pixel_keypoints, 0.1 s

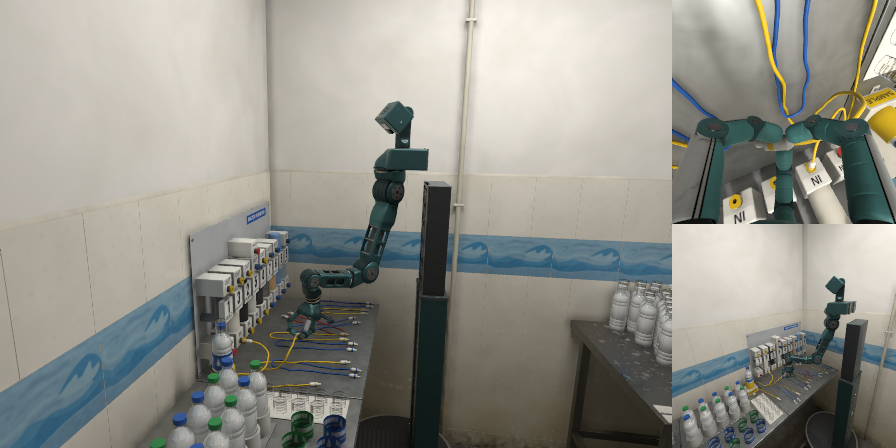R -149 442 1630, -42 90 -6, -64 -35 -68, 11, tips 0 -11 136, 10 6 135, -17 10 137. Base. Camera 849, 1 -98 -20

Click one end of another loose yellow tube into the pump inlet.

R473626500462669498459668503t500510492i485491488m522487485
